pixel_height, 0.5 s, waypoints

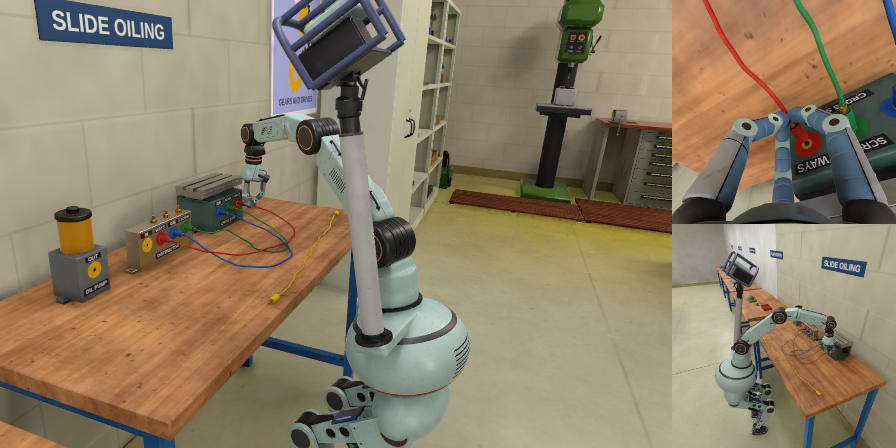R -280 497 1672, -4 100 1, -99 -4 -16, 0, tips 0 -2 146, 12 8 146, -7 2 143. Base. Camera 575, 2 32 95, 100 -5 0

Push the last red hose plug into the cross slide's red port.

R249202076500500500500t500514492i482489489m512495493 B500500500
